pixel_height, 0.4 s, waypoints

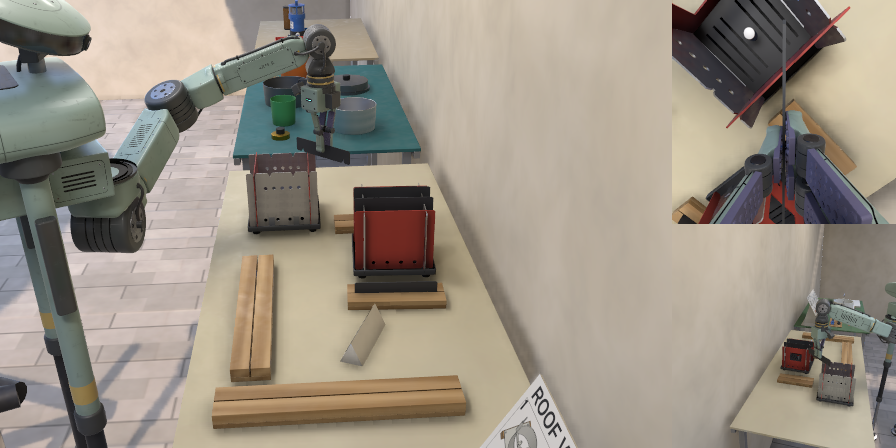R -44 594 1625, 0 100 0, 65 0 76, 1. Base. Camera 805, -1 45 90, 100 2 0

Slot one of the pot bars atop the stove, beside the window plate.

R292143209499551500499
